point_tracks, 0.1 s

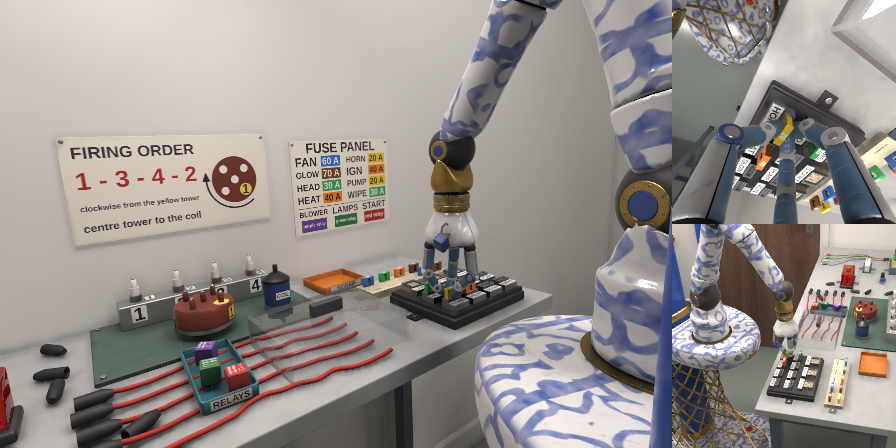R 207 120 684, 6 97 22, -56 -15 81, 0, tips 0 -8 143, 5 7 143, -4 7 143. Base. Camera 304, -6 -98 -17
0: (450.3, 225.1, 0.658)
1: (454.6, 291.5, 0.676)
2: (445.4, 288.2, 0.693)
3: (0.000, -0.008, 0.143)
4: (0.005, 0.007, 0.143)
5: (-0.004, 0.007, 0.143)
base: (0.000, 0.000, 0.000)

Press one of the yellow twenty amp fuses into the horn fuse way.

0: (450.0, 229.1, 0.660)
1: (457.5, 296.2, 0.673)
2: (442.4, 290.7, 0.700)
3: (0.000, 0.001, 0.138)
4: (-0.007, -0.001, 0.135)
5: (0.008, -0.001, 0.135)
